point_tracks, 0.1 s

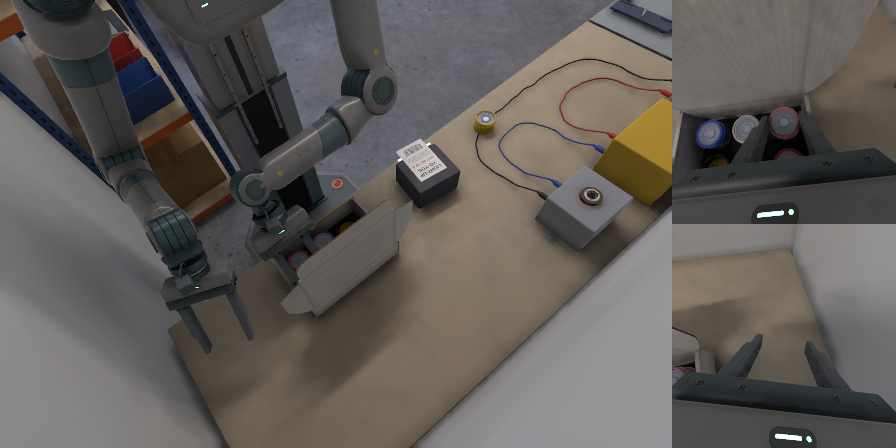R -222 237 822, 26 86 44, -96 30 -1, 80. L -49 126 908, 47 77 43, -78 59 -20, 55. Base. Camera 908, -14 -48 -87
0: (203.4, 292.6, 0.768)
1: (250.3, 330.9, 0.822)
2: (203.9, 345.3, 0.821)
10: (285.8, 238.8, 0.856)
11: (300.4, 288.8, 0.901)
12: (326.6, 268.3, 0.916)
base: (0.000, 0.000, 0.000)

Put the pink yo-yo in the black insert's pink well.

0: (203.4, 292.5, 0.768)
1: (250.3, 330.8, 0.822)
2: (203.9, 345.2, 0.821)
10: (287.9, 242.0, 0.871)
11: (303.0, 290.3, 0.916)
12: (326.8, 271.7, 0.930)
